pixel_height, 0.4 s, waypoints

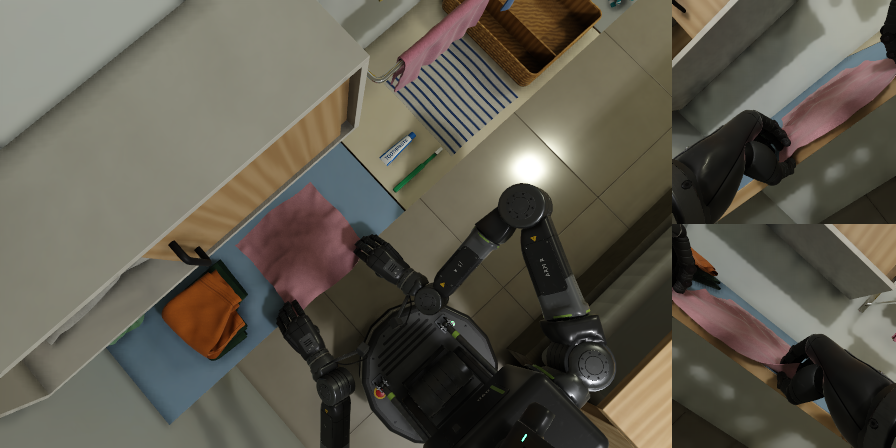R 72 1174 64, -45 82 37, -63 -58 52, 0, tips 17 47 118, 20 59 123, 4 63 123, -13 65 122, -28 67 109. L -99 1175 -83, -33 82 47, 47 57 -67, 20, tips 15 -30 124, 21 -65 125, 4 -66 125, -13 -65 122, -27 -67 109. Base. Camera 1179, 0 99 12, 100 0 0

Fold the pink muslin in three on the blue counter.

R360252011492500489500t500504500i501494499m500495500r500494500l500494500 L296308010490500493480t502480495i500512498m500509498r500507500l499507500 B500500500
